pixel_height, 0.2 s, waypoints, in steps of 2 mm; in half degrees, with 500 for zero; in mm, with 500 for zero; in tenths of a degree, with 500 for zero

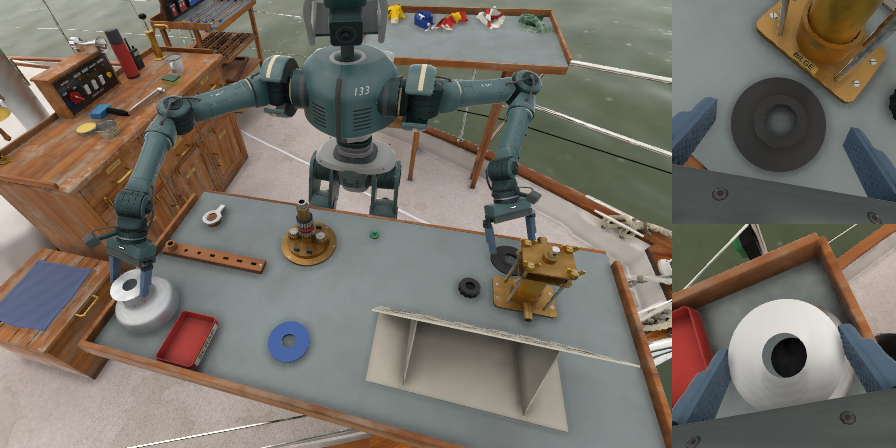R -552 714 458, -25 82 -51, -91 -1 42, 90. L 450 777 595, 17 77 -62, -97 1 -26, 110. Base. Camera 1724, -4 75 66, 100 5 0

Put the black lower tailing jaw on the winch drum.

R127281510500500500488 L511243473500500500500 B500500500
